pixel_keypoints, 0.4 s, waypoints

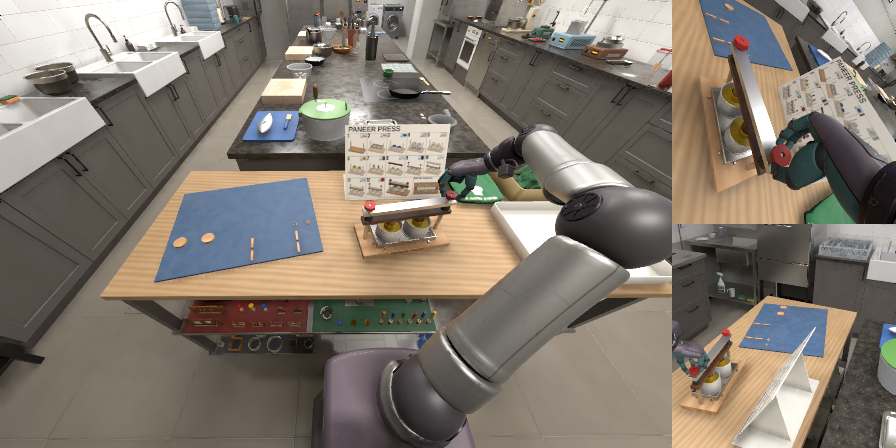R 370 -96 719, 0 67 74, -81 -43 39, 27, tips 15 24 124, 24 66 125, 6 67 125, -9 40 61, -21 39 56. Base. Head 0 48. Camera 1511, 0 -67 -74

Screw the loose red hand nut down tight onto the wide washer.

R630405500615459498612450502t501516496i499491497m499491496r500500497l500500497
